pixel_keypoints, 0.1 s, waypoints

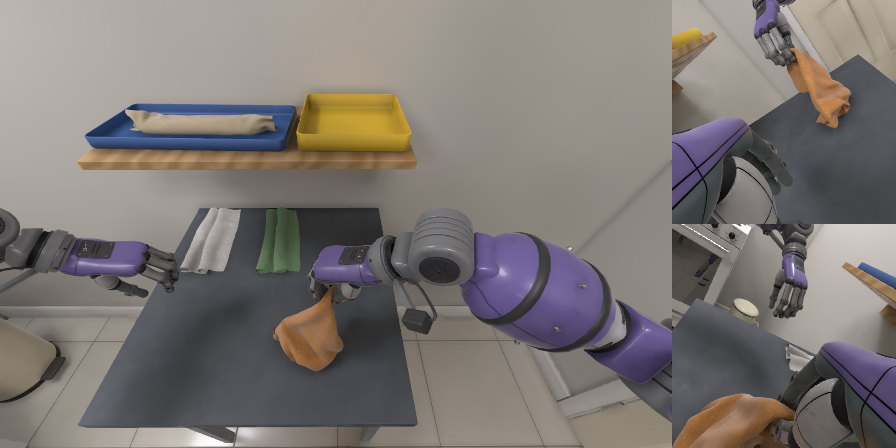R -10 128 445, -15 66 73, -92 -36 13, 0, tips 16 45 122, 21 58 125, 4 58 124, -12 54 122. L -342 121 488, 13 63 77, -96 28 -7, 34, tips 15 -22 124, 21 -71 126, 4 -71 125, -13 -72 121. Base. Head 0 45. Camera 561, 0 -71 -70

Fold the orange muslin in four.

R534594567523644554512639554t501511495i499489496m500496499r500501500 L267543500304602499335587501t500500500i500500500m500500500r500500500 B500501500 E500498
